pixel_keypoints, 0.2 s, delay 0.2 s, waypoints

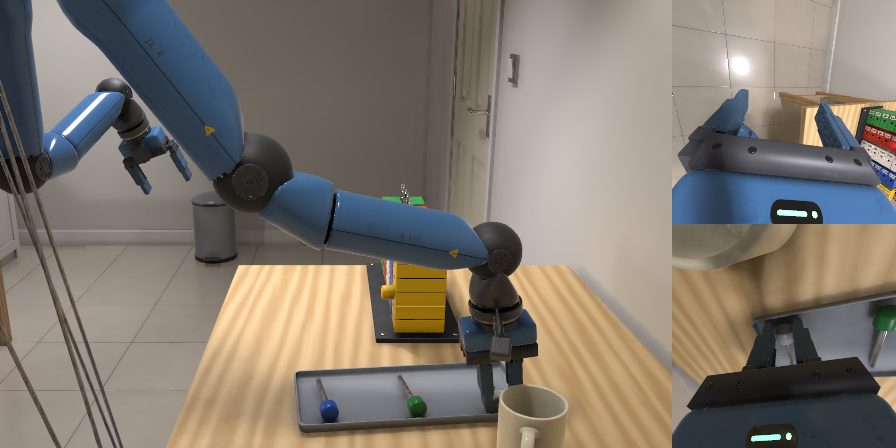R 230 242 951, 13 93 34, -99 14 1, 27. L -384 -98 1548, 36 76 55, 93 -28 -23, 94. Base. Camera 529, 0 -96 -28

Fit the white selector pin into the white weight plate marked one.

R654613495671724496647730495 L304369500 B500500500
